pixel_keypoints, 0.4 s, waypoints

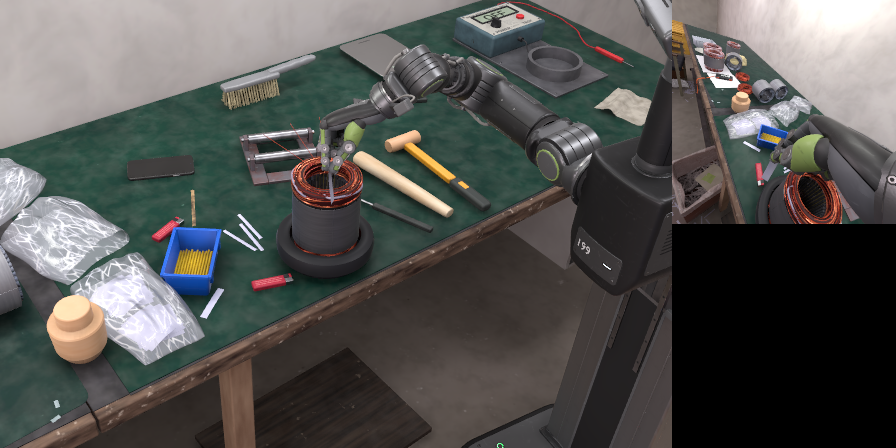R -3 -102 1385, -18 92 36, -94 -27 20, 0, tips 25 47 112, 25 61 112, 4 43 85, -12 46 64, -26 44 58. Camera 1877, 3 -78 -63

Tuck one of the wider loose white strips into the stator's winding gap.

R516295522509398518498393518t501508497i499494498m501501507r500500501l500501500
